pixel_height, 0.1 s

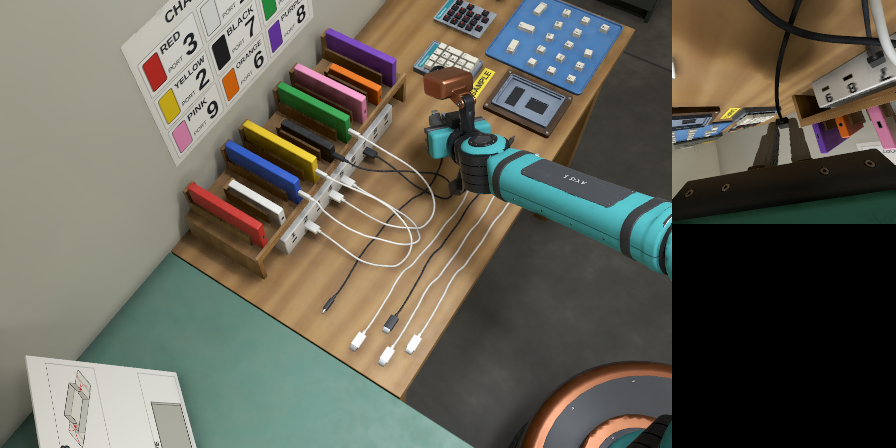R 130 1117 844, -25 53 81, -97 -7 -25, 15. Camera 1199, -6 87 49, 100 6 0

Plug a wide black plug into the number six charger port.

R430119103506480504485
